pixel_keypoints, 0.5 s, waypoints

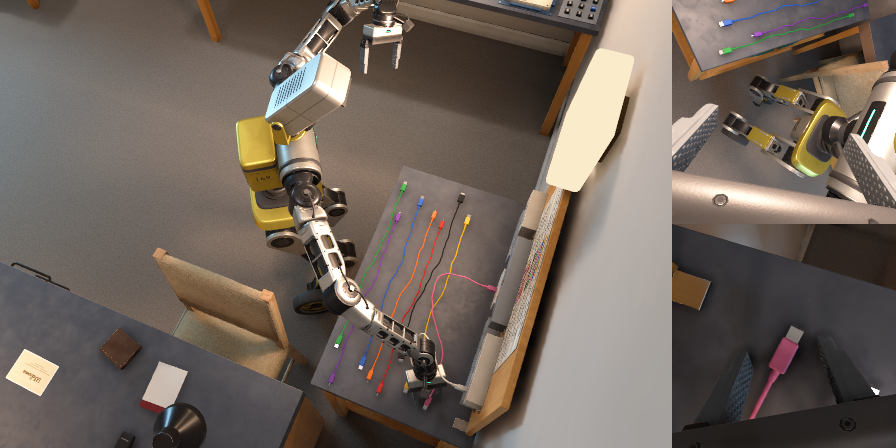R 276 527 1730, 15 81 57, -98 17 0, 58. L 130 -470 1717, -5 86 51, -80 27 -53, 110. Base. Camera 1823, -8 -43 -90

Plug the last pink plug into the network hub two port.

R588719501594758500586760500 L546202500 B500500500
